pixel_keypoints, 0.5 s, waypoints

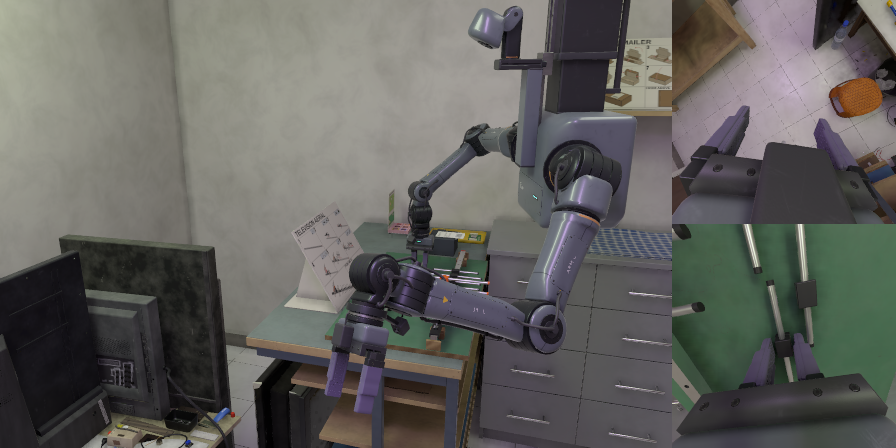R 313 160 2024, 2 96 28, -95 -7 32, 29. L 20 286 896, -22 97 -14, -46 3 89, 94. Base. Camera 769, -2 -96 -28

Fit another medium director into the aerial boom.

R583517500585562502580561498 L526649500
